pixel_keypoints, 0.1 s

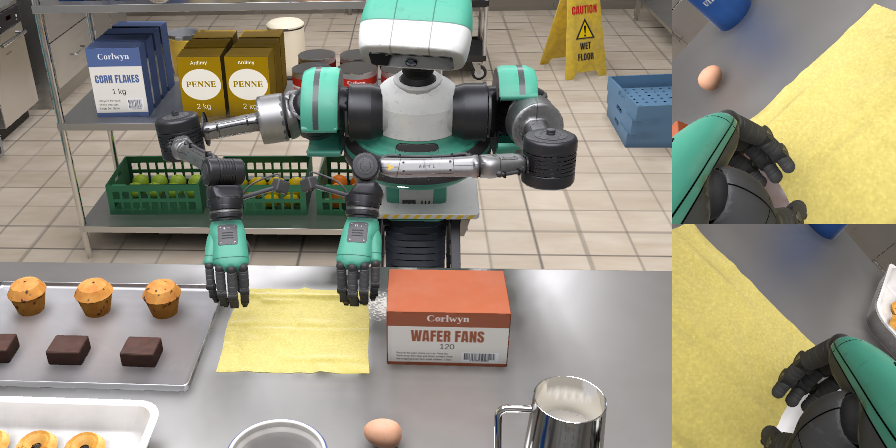R -172 126 1471, 3 84 53, 10 53 -84, 25, tips 15 27 124, 21 67 125, 4 68 125, -12 69 121, -28 71 109. L 28 122 1461, 5 84 53, 18 -53 83, 25, tips 15 -28 124, 21 -69 125, 4 -67 125, -12 -69 121, -27 -71 109. Camera 872, -4 -88 -48

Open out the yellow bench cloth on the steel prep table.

R398538489404610490404635486t500499500i500501500m500501500r500501500l500500500 L512535489517607489511633486t500503501i500500500m500499500r500500500l500500500
